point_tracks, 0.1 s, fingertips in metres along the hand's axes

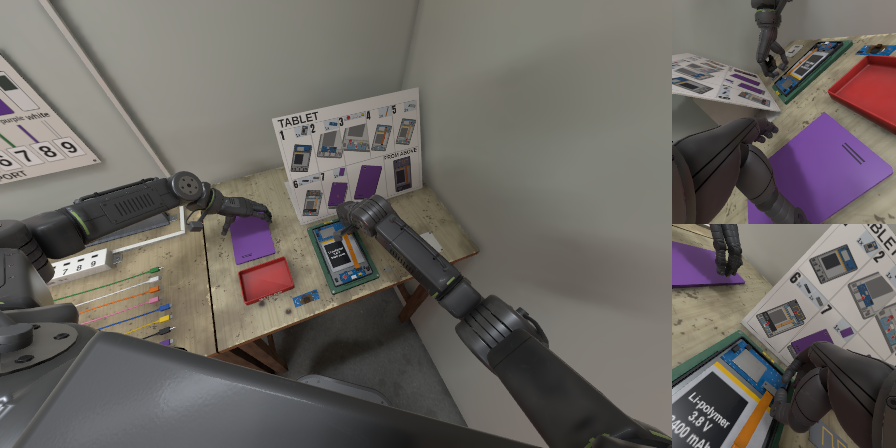R 24 8 739, -2 54 84, -40 -77 49, 2, tips 14 28 91, 15 50 92, 5 37 62, -8 33 56, -18 33 50. L -247 10 732, 1 60 80, -93 29 -21, 81, tips 12 24 96, 18 -102 96, 3 -103 97, -10 -103 94, -24 -99 77. Base. Head 13 54. Camera 641, 0 -58 -82
0: (345.9, 199.4, 0.638)
1: (345.3, 228.9, 0.733)
2: (342.0, 222.7, 0.744)
3 thumb: (0.014, 0.028, 0.091)
4 index: (0.015, 0.050, 0.092)
5 middle: (0.005, 0.037, 0.062)
6 ring: (-0.008, 0.033, 0.056)
7 little: (-0.018, 0.033, 0.050)
10: (233.2, 197.7, 0.636)
11: (228.6, 232.0, 0.722)
12: (264.7, 221.5, 0.743)
13 thumb: (0.012, 0.024, 0.096)
14 index: (0.018, -0.102, 0.096)
15 middle: (0.003, -0.103, 0.097)
16 ring: (-0.010, -0.103, 0.094)
17 little: (-0.024, -0.099, 0.077)
base: (0.000, 0.000, 0.000)
head: (0.225, 0.950)

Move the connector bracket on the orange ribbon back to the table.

0: (345.5, 200.7, 0.642)
1: (345.0, 229.8, 0.737)
2: (341.7, 223.6, 0.749)
7 little: (-0.018, 0.032, 0.050)
13 thumb: (0.012, 0.024, 0.095)
17 little: (-0.024, -0.100, 0.076)
